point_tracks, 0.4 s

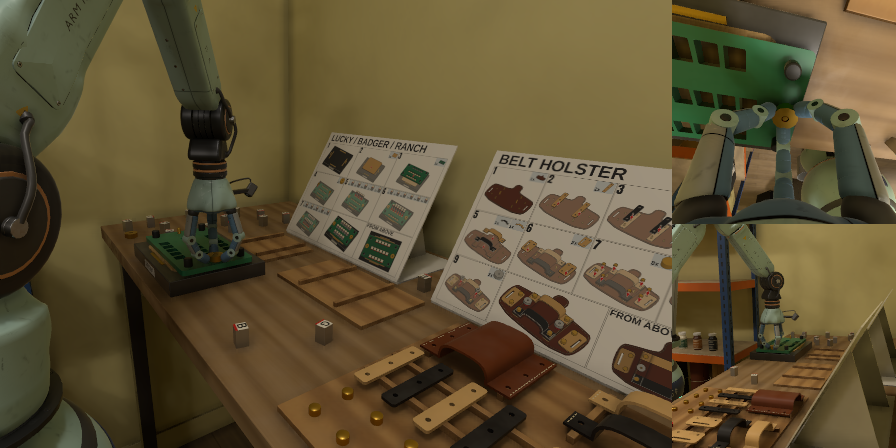R -233 58 803, -3 96 27, 31 27 -91, 23, tips 0 -19 146, 18 10 145, -16 8 145. Base. Camera 337, 3 -96 -27
0: (210.3, 191.7, 0.771)
1: (212.9, 249.7, 0.823)
2: (213.8, 257.1, 0.784)
3: (0.000, -0.019, 0.146)
4: (0.018, 0.010, 0.145)
5: (-0.016, 0.008, 0.145)
base: (0.000, 0.000, 0.000)

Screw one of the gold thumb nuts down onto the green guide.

0: (211.2, 191.7, 0.771)
1: (214.8, 251.0, 0.816)
2: (214.0, 255.8, 0.790)
3: (0.000, -0.007, 0.141)
4: (0.006, 0.004, 0.139)
5: (-0.003, 0.001, 0.138)
